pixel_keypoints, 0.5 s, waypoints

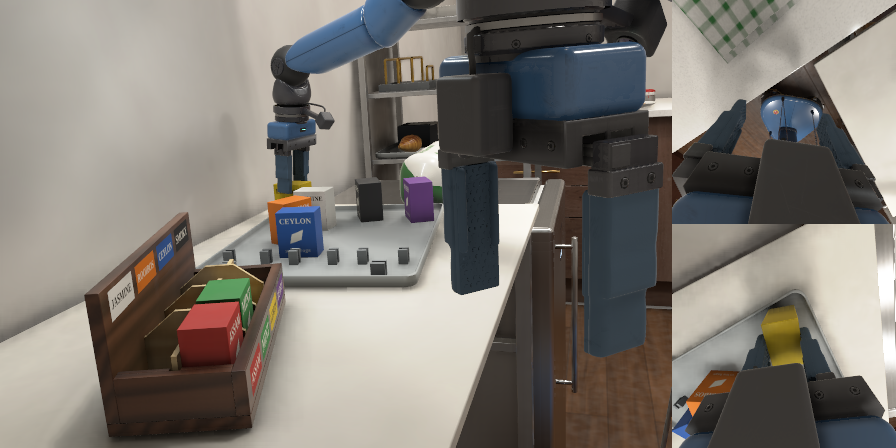R -84 -77 1299, -1 96 28, 53 -23 81, 41. L 104 36 349, 8 97 23, -42 -17 89, 94. Base. Camera 287, -8 -97 -23

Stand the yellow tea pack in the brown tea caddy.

R453301488445400490462393487 L694249500 B500500500
